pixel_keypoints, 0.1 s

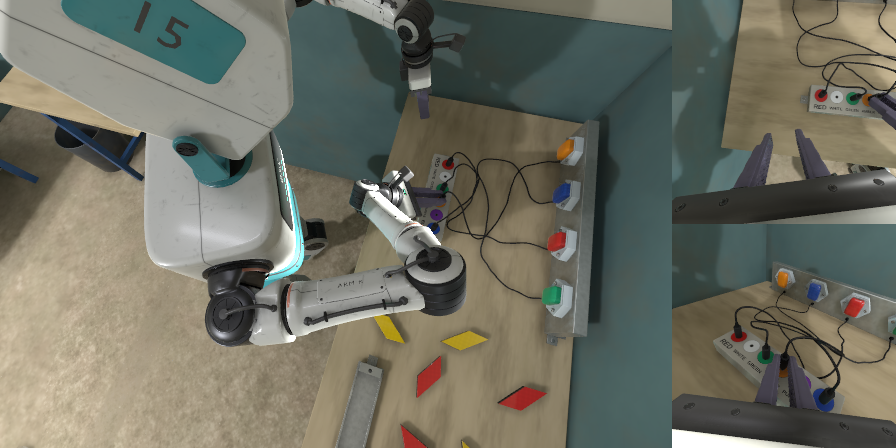R 284 -72 850, 85 -3 53, 25 90 -35, 14. L 245 -324 850, 33 34 88, -6 94 -33, 40. Base. Camera 861, -8 -34 -94

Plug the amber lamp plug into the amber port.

R569461508599457505601467511 B500500500
